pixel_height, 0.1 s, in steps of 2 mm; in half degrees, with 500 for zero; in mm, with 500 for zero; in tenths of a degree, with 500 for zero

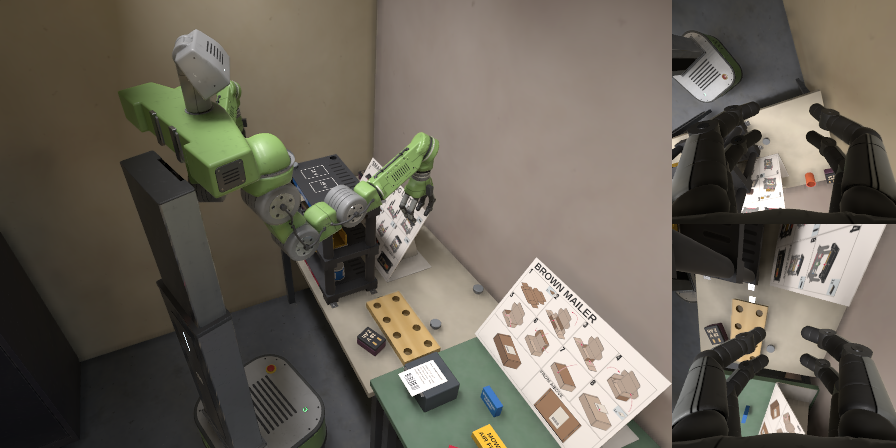R 243 942 1240, 0 100 3, 79 -1 61, 39, tips 19 -27 146, 18 27 147, -18 27 147, -18 -27 146. L -426 931 1687, 0 100 0, -5 0 100, 55, tips 18 36 147, 18 -35 147, -18 -35 146, -18 36 147. Base. Camera 2022, -2 62 78, 100 3 0

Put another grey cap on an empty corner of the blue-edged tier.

R422228519499500499499t500500500i500500500m500500500r500500500 L238149545500500500501t500500500i500500500m500500500r500500500 B500500500
